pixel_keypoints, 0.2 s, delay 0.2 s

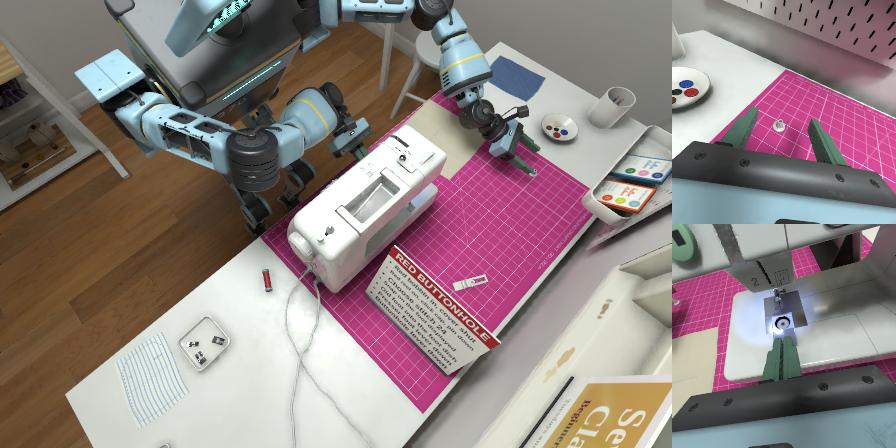R 92 -149 938, 57 78 27, -73 63 -27, 2. L 553 -185 990, 82 54 18, -45 82 -37, 70. Base. Camera 896, -3 -42 -91

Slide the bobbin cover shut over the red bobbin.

R508362508535415506531421509 B500500500
